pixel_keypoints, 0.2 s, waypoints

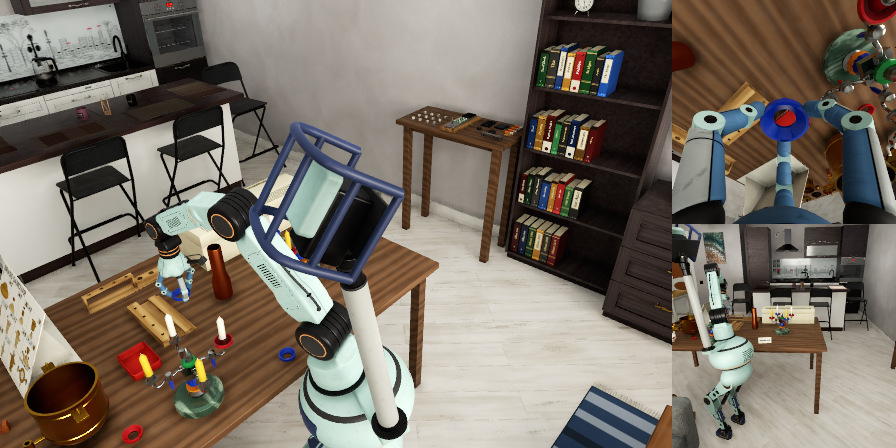R -486 214 1542, 5 84 54, -44 50 -75, 51, tips 0 -32 146, 29 17 146, -29 17 146. Base. Camera 1230, -6 -85 -52

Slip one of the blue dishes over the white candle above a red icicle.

R325554466340592464328609470t500512496i483491495m516491495
